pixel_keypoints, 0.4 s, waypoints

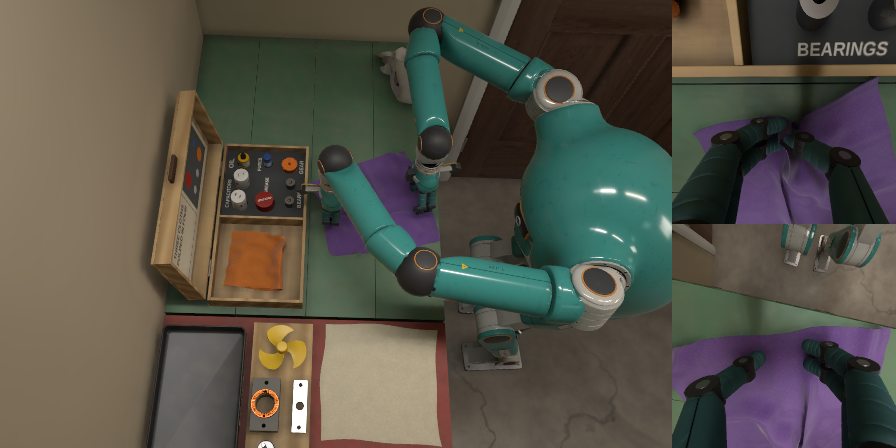R 200 -67 1542, -5 45 89, 25 87 -43, 40, tips 0 -29 145, 12 27 147, -12 29 147. L -11 -24 1514, -4 45 89, 7 -89 45, 0, tips 0 6 142, 12 -5 143, -12 -6 144. Base. Camera 2126, 4 -44 -90

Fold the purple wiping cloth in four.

R588419499576441500584475498t500497501i500504501m500500500 L496447500t500477485i500517490m500519490 B500500500
